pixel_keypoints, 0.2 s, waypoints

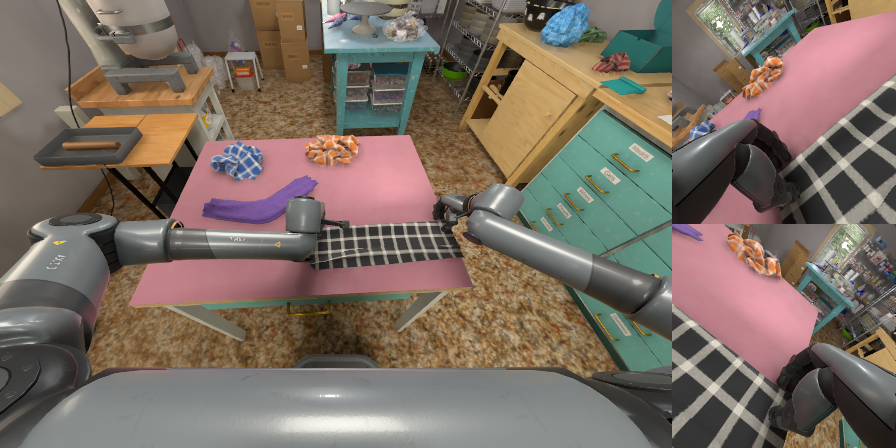R 332 -7 704, 2 61 79, -8 -79 61, 29, tips 17 24 123, 26 70 124, 6 70 124, -15 71 121. L -53 15 688, 0 61 79, 1 79 -61, 30, tips 17 -23 124, 26 -69 124, 6 -70 124, -15 -71 121. Base. Head 0 54. Camera 701, 0 -58 -81

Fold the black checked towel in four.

R618457508607509502600487510t500499500i500501501m500500500r500500500 L479468505482519501482495509t500499500i500498501m500500500r500500500 B501500500
